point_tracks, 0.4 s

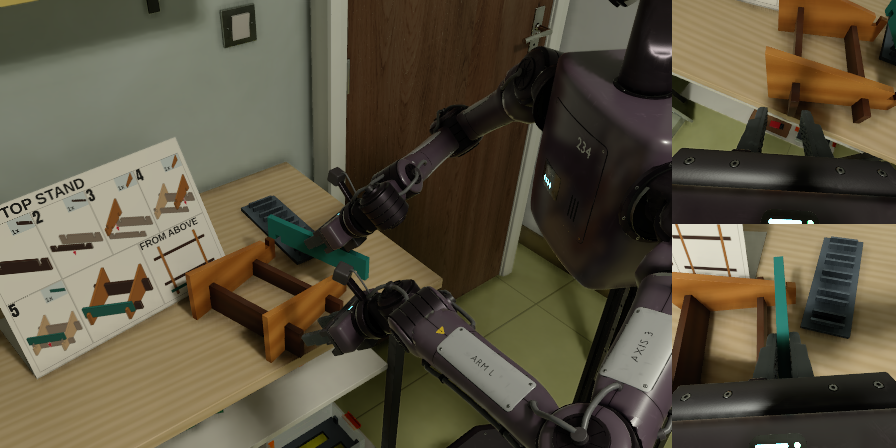R -42 31 1280, -60 30 74, 58 -48 66, 12. L -30 179 1099, -63 27 72, 56 -49 67, 36. Base. Camera 904, 0 -81 -59
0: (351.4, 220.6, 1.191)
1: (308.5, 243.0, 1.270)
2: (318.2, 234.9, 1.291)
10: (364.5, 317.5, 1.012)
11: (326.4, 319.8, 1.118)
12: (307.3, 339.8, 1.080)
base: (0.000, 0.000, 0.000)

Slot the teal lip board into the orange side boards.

0: (334.4, 216.7, 1.214)
1: (295.1, 237.5, 1.297)
2: (301.3, 232.6, 1.310)
10: (364.4, 317.5, 1.012)
11: (326.3, 319.8, 1.118)
12: (307.2, 339.8, 1.080)
